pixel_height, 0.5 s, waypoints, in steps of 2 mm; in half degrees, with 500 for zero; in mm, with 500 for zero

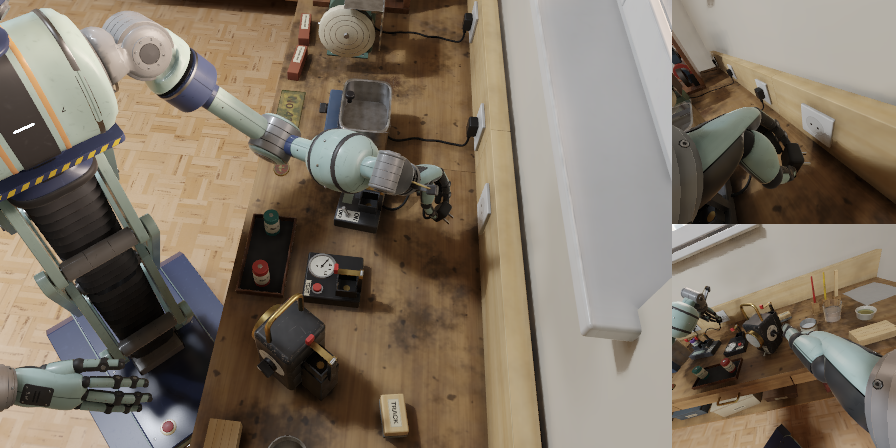R -362 882 343, 24 66 71, 90 12 -41, 28, tips 55 104 74, 26 140 101, 4 153 102, -18 145 98. L 239 950 708, 35 92 -18, -46 0 -89, 28, tips 15 -27 124, 24 -71 125, 6 -69 124, -10 -43 56. Camera 1918, 2 82 57, 100 -3 0

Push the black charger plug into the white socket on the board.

R098356518t499500500i500503496r500500500 L450200480486458453485t504463484i497522493m499518493r500501500
